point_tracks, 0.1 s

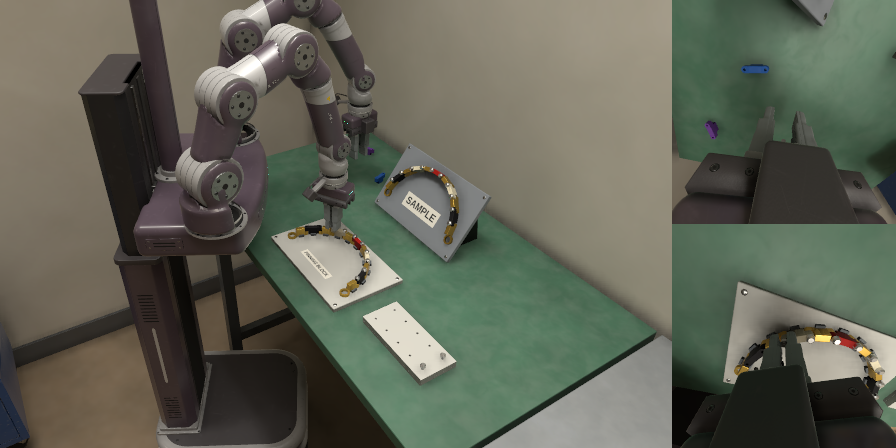R -7 0 1465, -1 81 58, 88 28 -38, 10. L 64 -206 1651, -1 81 59, -77 37 -52, 26. Base. Camera 1753, 1 -81 -59
0: (332.4, 182.4, 1.396)
1: (327.1, 221.2, 1.471)
2: (337.4, 224.4, 1.459)
10: (358.7, 112.5, 1.580)
11: (351.1, 153.6, 1.639)
12: (363.3, 148.7, 1.663)
base: (0.000, 0.000, 0.000)

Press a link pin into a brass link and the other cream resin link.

0: (332.5, 182.5, 1.396)
1: (328.8, 221.7, 1.469)
2: (335.7, 223.9, 1.462)
10: (358.6, 112.4, 1.580)
11: (351.1, 153.5, 1.639)
12: (363.3, 148.6, 1.663)
